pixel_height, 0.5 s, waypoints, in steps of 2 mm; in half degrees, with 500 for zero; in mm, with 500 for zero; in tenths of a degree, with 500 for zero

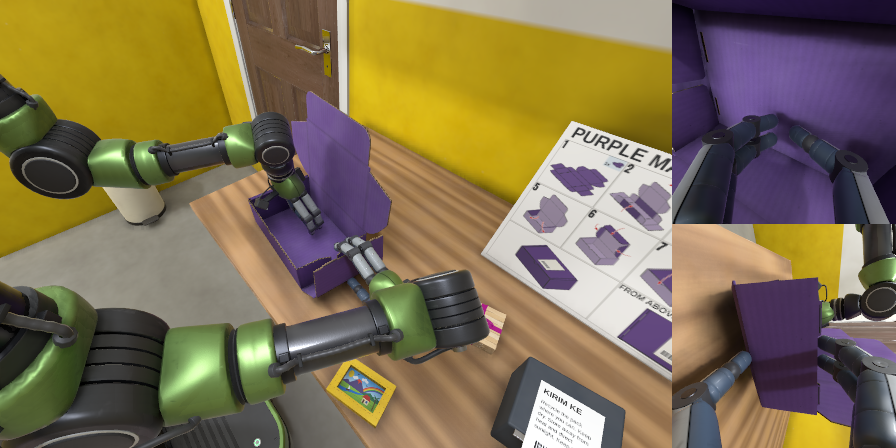R 11 458 343, -52 29 80, -16 -96 25, 72, tips 0 -45 146, 12 44 147, -12 43 146. L -76 527 516, 39 89 -22, -52 41 75, 12, tips 0 14 145, 12 -15 147, -12 -14 147. Base. Camera 1371, -2 71 70, 100 3 0

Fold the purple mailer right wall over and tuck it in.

R338256462506500504497t500504499i500500500m500500500 L310227416500500501531t500531505i500500500m500500500 B500500500
